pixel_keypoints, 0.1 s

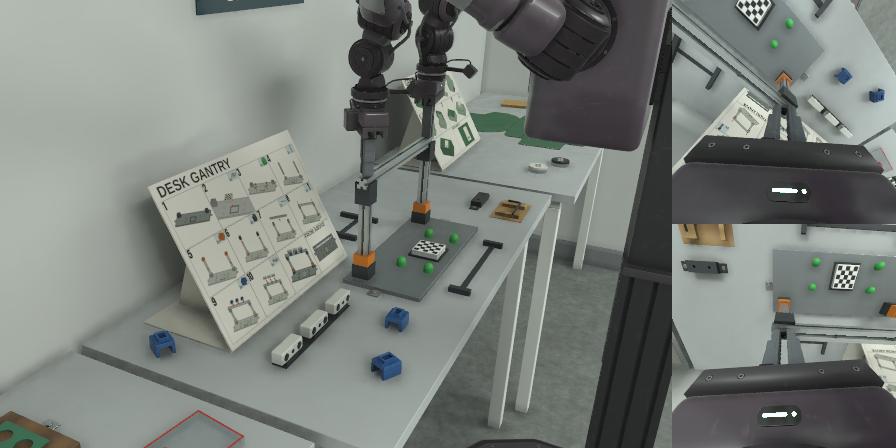R 211 -215 1512, -2 92 39, -33 36 -87, 8. L 59 -105 1240, -2 92 39, 17 38 -91, 8. Base. Camera 1399, 2 -92 -39

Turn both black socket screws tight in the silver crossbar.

R593282500592360496586361504 L532323500528419504531414497 B500500500
